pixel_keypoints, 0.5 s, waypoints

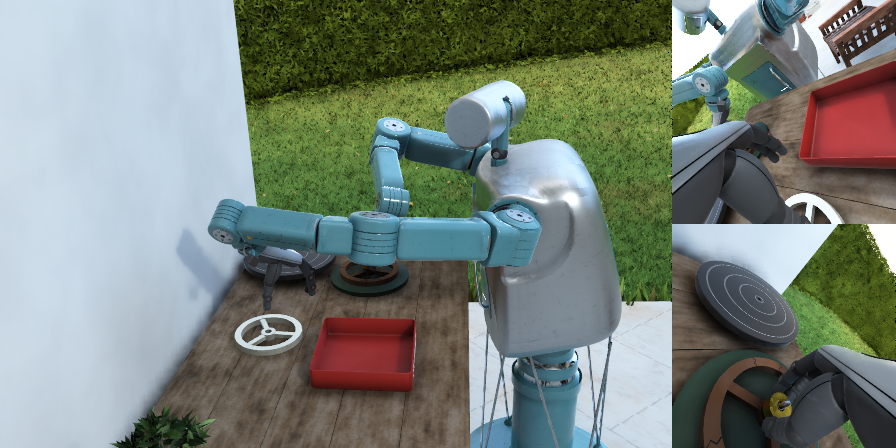R 84 98 1709, 6 92 39, -42 -33 84, 24, tips 15 27 124, 24 66 125, 6 66 125. L -99 152 1405, 6 92 39, -83 26 -49, 88, tips 15 5 125, 24 -98 125, 7 -99 125. Base. Camera 800, -6 -92 -38

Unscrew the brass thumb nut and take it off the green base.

R529491501537555511526556490t502521494i499490497m500491496 L447529500t500500500i500500500m500500500 B500500500
